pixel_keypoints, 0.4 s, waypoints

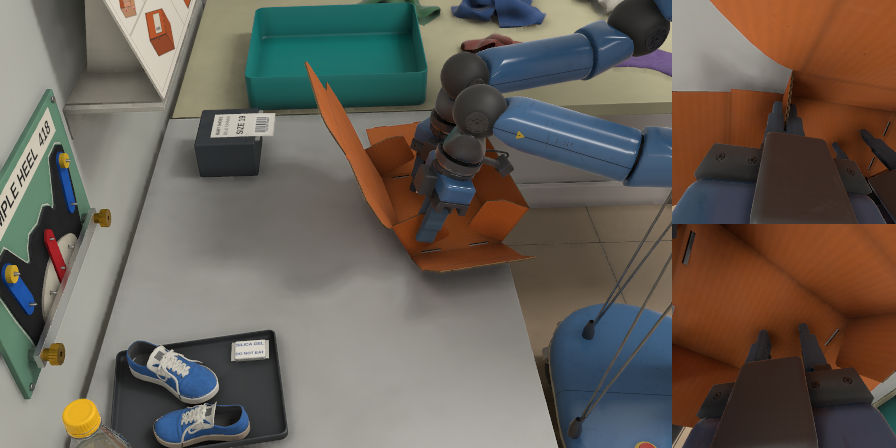R 164 -60 1296, -17 77 62, -79 -48 38, 43. L 141 11 1168, -27 76 60, -15 -65 75, 7. Base. Camera 826, -3 -76 -65

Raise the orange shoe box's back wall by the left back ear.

R609372508607469507575443508 L627443523597523520600536523 B500500500
